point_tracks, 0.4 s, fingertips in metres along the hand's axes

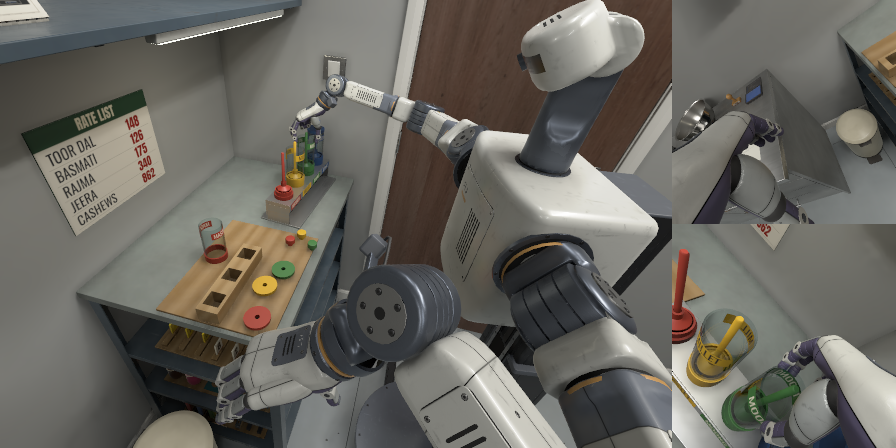R -111 -316 1237, -7 79 61, -100 -6 -5, 60, tips 15 10 124, 23 84 126, 6 85 125, -10 43 56, -22 42 51. L -62 200 396, -7 79 61, 99 11 -2, 96, tips 15 12 123, 21 -106 124, 4 -106 125, -13 -107 122, -28 -104 102. Base. Camera 1589, 7 -79 -61
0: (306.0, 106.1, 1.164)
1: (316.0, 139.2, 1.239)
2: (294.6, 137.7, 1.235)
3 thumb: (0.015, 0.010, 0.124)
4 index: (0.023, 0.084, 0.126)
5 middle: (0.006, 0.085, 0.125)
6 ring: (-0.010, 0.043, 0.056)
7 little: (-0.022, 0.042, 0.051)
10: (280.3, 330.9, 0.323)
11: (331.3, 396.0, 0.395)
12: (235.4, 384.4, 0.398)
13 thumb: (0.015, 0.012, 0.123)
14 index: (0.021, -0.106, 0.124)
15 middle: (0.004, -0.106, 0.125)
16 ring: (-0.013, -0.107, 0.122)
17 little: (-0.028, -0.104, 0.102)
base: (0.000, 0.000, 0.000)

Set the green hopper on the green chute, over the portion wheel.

0: (306.0, 106.5, 1.164)
1: (313.5, 140.5, 1.231)
2: (297.2, 136.9, 1.245)
3 thumb: (0.015, 0.012, 0.124)
4 index: (0.023, 0.083, 0.126)
5 middle: (0.006, 0.084, 0.125)
6 ring: (-0.011, 0.042, 0.056)
10: (280.1, 330.6, 0.324)
11: (331.2, 395.7, 0.395)
12: (235.3, 384.1, 0.398)
